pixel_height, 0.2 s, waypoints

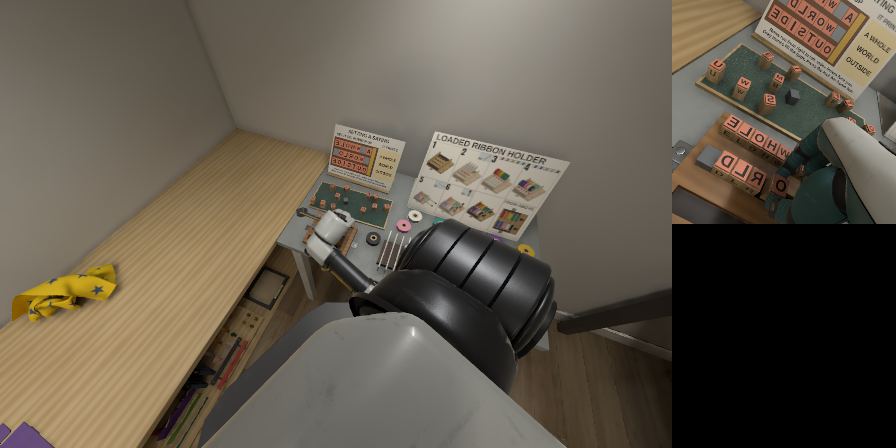R -8 684 443, -13 99 5, 39 0 92, 7, tips 15 31 124, 16 60 125, 7 45 64, -10 42 56, -22 42 51. Base. Head -44 55. Camera 737, 0 82 57, 100 0 0

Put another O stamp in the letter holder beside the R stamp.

R333229051500502500493t501517495i502484494m500500500r500499500l500500500 B500500500 E501500
